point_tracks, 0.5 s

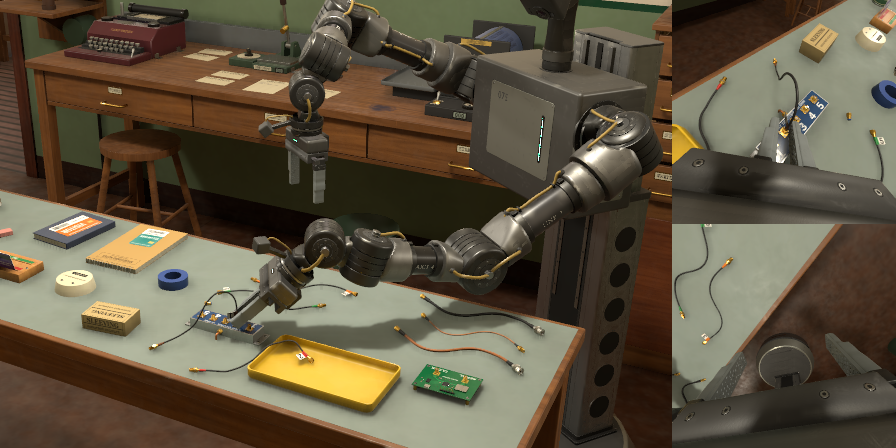R -63 -77 1923, -2 92 40, -45 -36 82, 110. L -174 167 1642, -74 64 20, -9 -39 91, 15. Camera 849, 2 -92 -40
0: (305.4, 131.6, 1.875)
1: (318.5, 197.0, 1.870)
2: (292.5, 176.4, 1.976)
10: (286.8, 274.1, 1.618)
11: (237.8, 311.5, 1.658)
12: (237.7, 321.1, 1.626)

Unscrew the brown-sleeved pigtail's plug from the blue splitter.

0: (305.3, 131.7, 1.876)
1: (318.4, 197.0, 1.870)
2: (292.4, 176.4, 1.977)
10: (285.3, 270.4, 1.632)
11: (236.1, 312.8, 1.654)
12: (237.7, 318.2, 1.636)
